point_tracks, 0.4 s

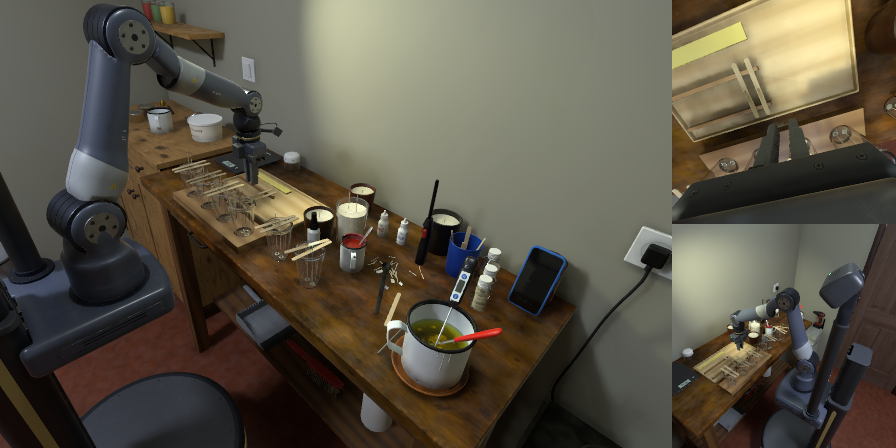R -249 -134 1121, -4 84 54, 67 42 -61, 16. Base. Camera 618, 4 -84 -54
0: (247.8, 138.9, 1.056)
1: (247.8, 175.8, 1.132)
2: (254.3, 180.0, 1.110)
base: (0.000, 0.000, 0.000)

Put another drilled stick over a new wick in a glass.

0: (262.0, 143.3, 1.155)
1: (261.2, 177.0, 1.230)
2: (267.6, 180.9, 1.208)
